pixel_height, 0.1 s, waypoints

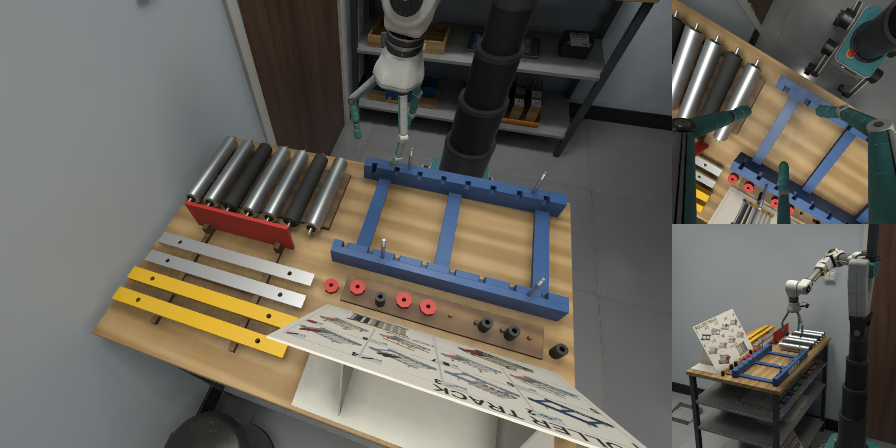R 66 512 555, -9 99 4, 94 10 -32, 100, tips 0 -57 200, 49 28 200, -49 28 200. Base. Camera 683, -6 82 57, 100 7 0

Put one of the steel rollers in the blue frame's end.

R338166112499500500505t500498500i503502500m497502500 B500500500
